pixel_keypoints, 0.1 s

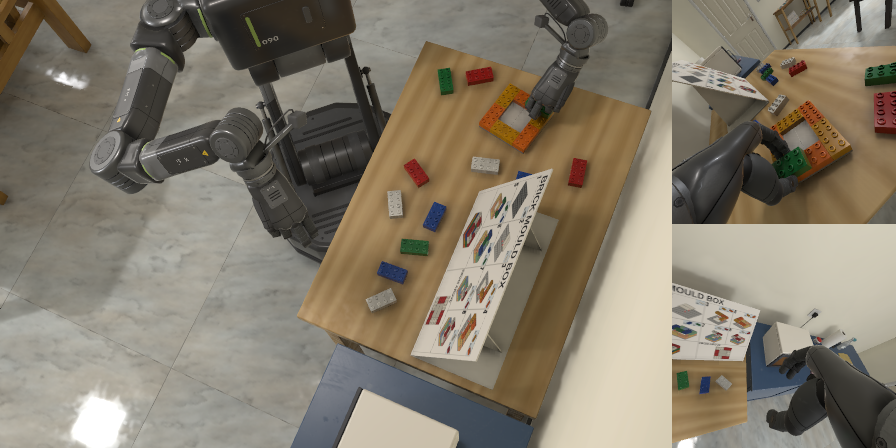R -68 -6 1466, 15 34 93, 51 78 -36, 54, tips 15 12 124, 23 81 125, 6 81 125, -10 40 66, -22 39 59. L 484 -282 1912, 9 33 94, 63 -75 20, 25, tips 15 -26 124, 23 -66 125, 7 -66 124, -10 -43 56, -22 -41 51. Base. Camera 1801, -15 -33 -93

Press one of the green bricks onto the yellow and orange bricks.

R450458500454472499473517501t500500500i500500500m500500500r500500500l500500500 L708285503705315502697329504t504465486i498517495m498517493r500500500l500500500 B500500500
